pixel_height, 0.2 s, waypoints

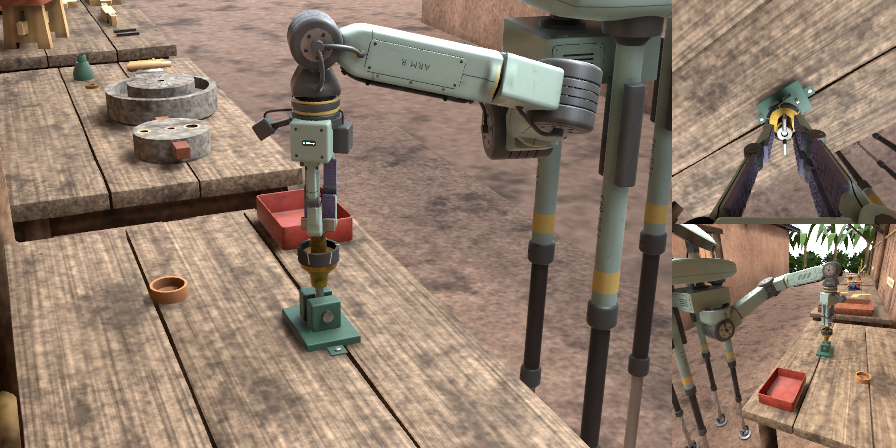R -33 494 1239, -1 100 -1, 20 1 98, 24. Base. Camera 666, -1 38 93, 100 2 0

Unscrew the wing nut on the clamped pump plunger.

R316207187500500500500 B500500500
